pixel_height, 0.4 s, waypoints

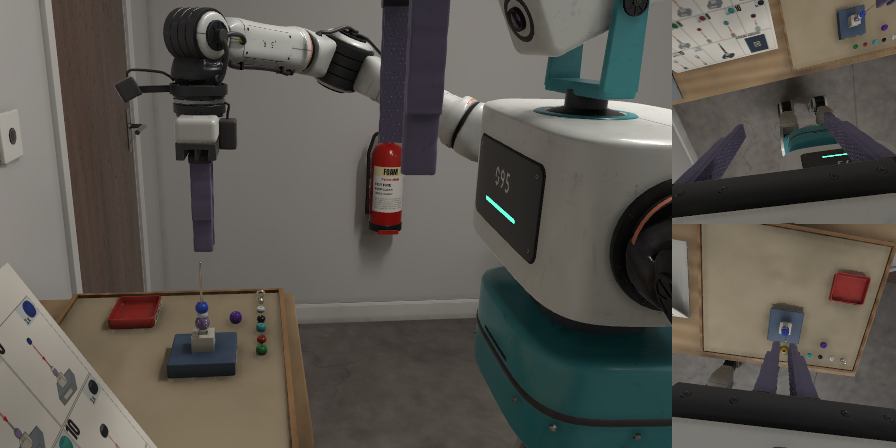R -168 262 769, -1 100 0, -12 0 99, 14. L 58 83 505, 0 100 0, -5 0 100, 128. Base. Camera 453, 1 29 96, 100 -2 0

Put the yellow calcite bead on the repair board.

R248280138500500500497 L403141370 B500500500
